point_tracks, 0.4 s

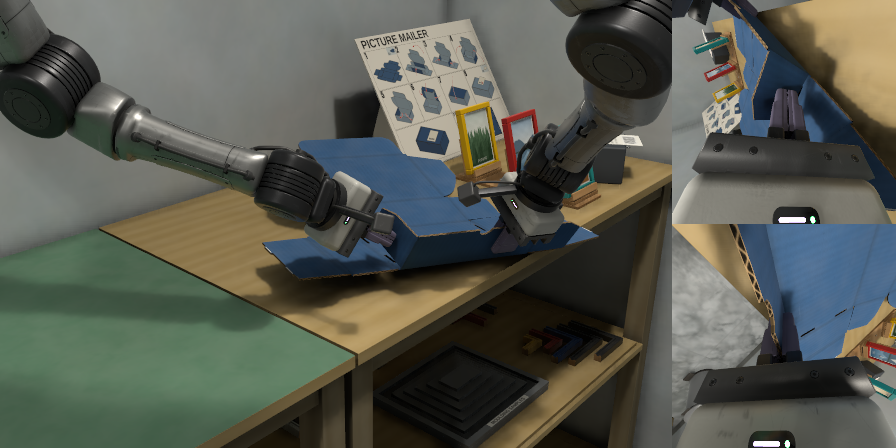R 247 26 1120, -27 65 71, -34 -76 56, 3. L 62 13 1058, 69 35 63, -50 86 7, 0. Base. Camera 488, -2 -93 -37
0: (540.4, 185.1, 1.034)
1: (506.0, 246.5, 1.113)
2: (499.0, 234.6, 1.126)
10: (318.4, 200.6, 0.982)
11: (375.6, 238.5, 1.058)
12: (382.8, 226.1, 1.057)
base: (0.000, 0.000, 0.000)

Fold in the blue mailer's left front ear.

0: (540.3, 185.3, 1.035)
1: (505.3, 246.4, 1.114)
2: (499.0, 236.0, 1.125)
10: (332.1, 193.8, 1.016)
11: (385.6, 232.5, 1.093)
12: (394.3, 217.5, 1.091)
